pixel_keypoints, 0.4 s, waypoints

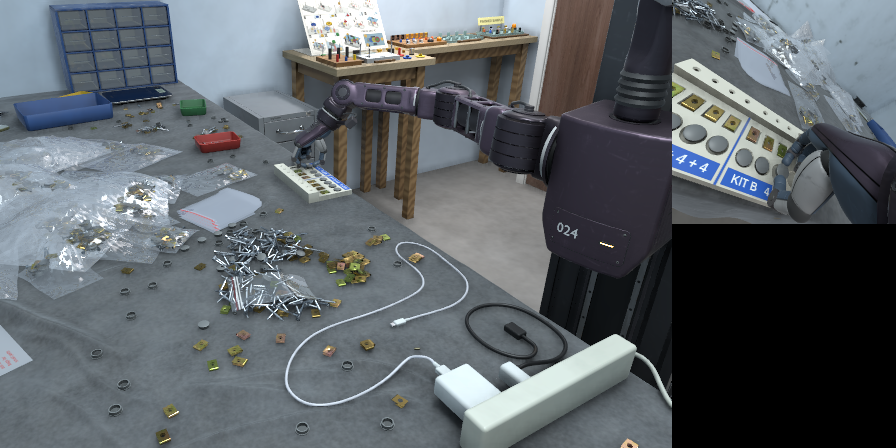R -67 -138 1369, -1 89 45, -98 9 -20, 6, tips 14 25 90, 15 51 91, 5 37 57, -9 35 51, -18 34 47. Base. Camera 512, 1 -89 -45

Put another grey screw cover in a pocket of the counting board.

R471347501476417501468418502t500501500i500498499m500500500r500500500l500500500 B500500500
